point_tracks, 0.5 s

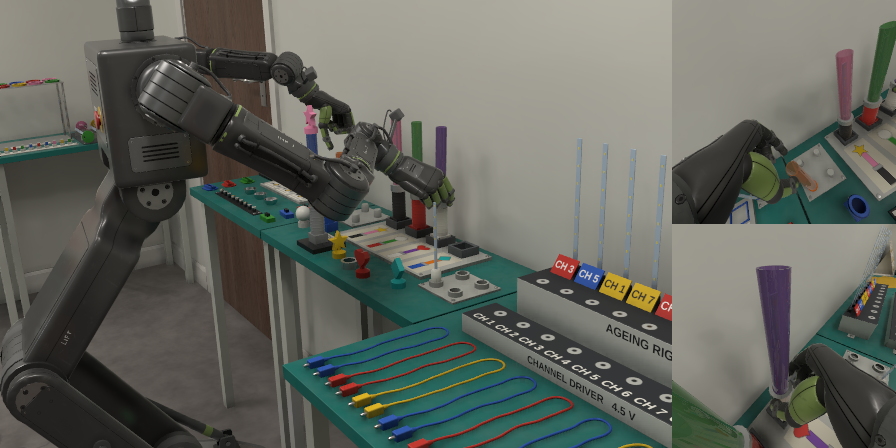R 227 -52 1728, 42 60 69, 77 16 -61, 17, tips 15 24 124, 15 69 125, 6 43 70, -10 40 62, -21 40 56. L 10 -200 1953, 14 98 12, -91 17 -38, 21, tips 15 -21 125, 16 -71 126, 6 -43 75, -10 -40 66, -21 -39 60. Base. Camera 1352, -6 -95 -31
0: (419.7, 163.6, 1.646)
1: (431.5, 197.9, 1.740)
2: (446.0, 200.3, 1.717)
3: (0.015, 0.024, 0.124)
4: (0.015, 0.069, 0.125)
5: (0.006, 0.043, 0.070)
6: (-0.010, 0.040, 0.062)
7: (-0.021, 0.040, 0.056)
10: (332.1, 93.4, 1.939)
11: (331.4, 143.2, 1.945)
12: (346.3, 140.9, 1.961)
13: (0.015, -0.021, 0.125)
14: (0.016, -0.071, 0.126)
15: (0.006, -0.043, 0.075)
16: (-0.010, -0.040, 0.066)
17: (-0.021, -0.039, 0.060)
base: (0.000, 0.000, 0.000)

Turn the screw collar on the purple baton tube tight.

0: (412.7, 161.9, 1.658)
1: (431.3, 196.9, 1.744)
2: (444.8, 200.4, 1.712)
3: (0.014, 0.021, 0.124)
4: (0.015, 0.072, 0.125)
5: (0.006, 0.043, 0.071)
6: (-0.010, 0.040, 0.063)
7: (-0.021, 0.040, 0.057)
10: (332.1, 93.2, 1.938)
11: (331.4, 143.0, 1.944)
12: (346.4, 140.7, 1.960)
14: (0.015, -0.071, 0.126)
